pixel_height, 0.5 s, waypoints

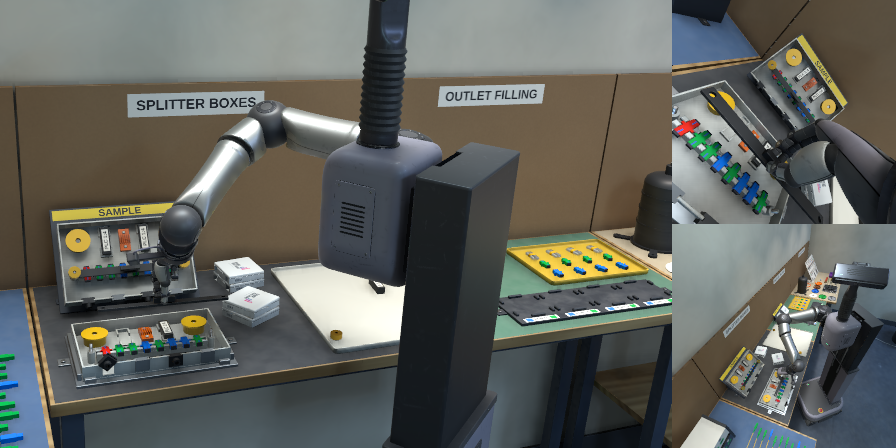R -276 734 1501, 1 100 0, -38 0 93, 3, tips 13 30 104, 20 46 105, 6 45 105, -8 36 47. Base. Camera 857, 2 36 93, 100 -6 0

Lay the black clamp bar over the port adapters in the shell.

R151321079500500501497t501512495i499494498m498494497r500500500 B500500500
